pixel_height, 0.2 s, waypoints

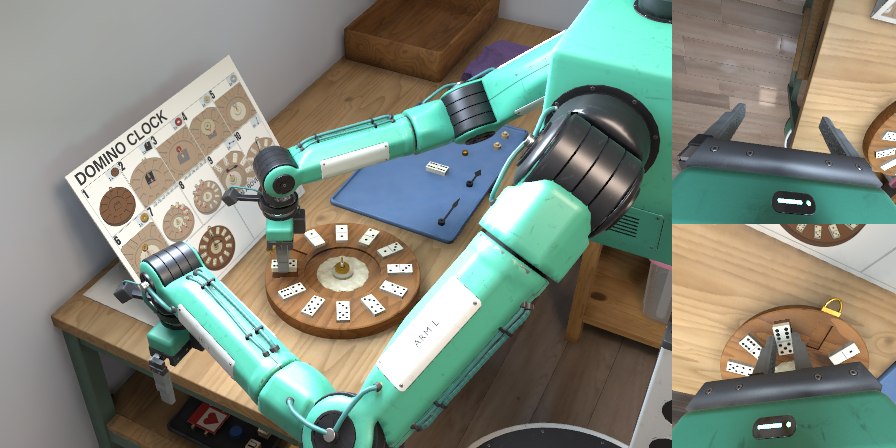R -120 1092 1210, 0 100 0, -1 0 100, 23. L -247 1034 894, 0 100 0, 49 0 87, 110. Base. Camera 1155, -1 64 77, 100 2 0

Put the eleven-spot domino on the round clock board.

R283260061500500500492 L191368121 B500500500
